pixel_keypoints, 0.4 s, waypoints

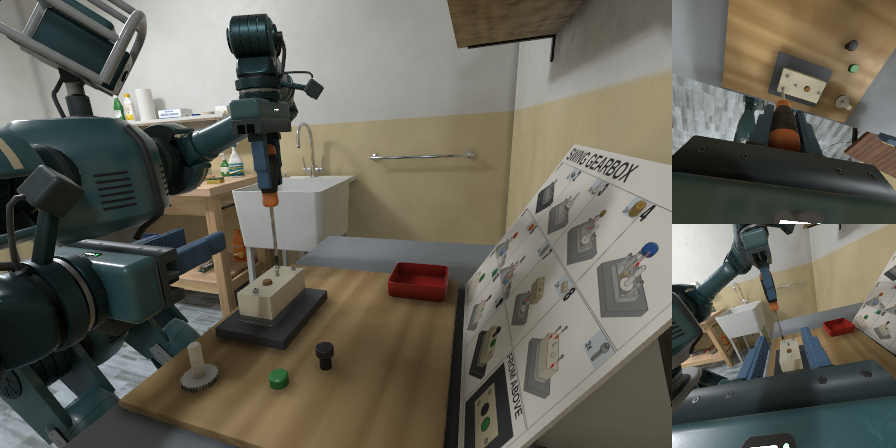R -157 19 376, 36 -27 89, 93 5 -36, 46. L -108 -73 559, 7 96 26, -28 26 -92, 29. Base. Camera 1159, -6 -96 -26

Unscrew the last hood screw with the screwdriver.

R245595495334522497381528497 L426329508430444533439442480 B500500500
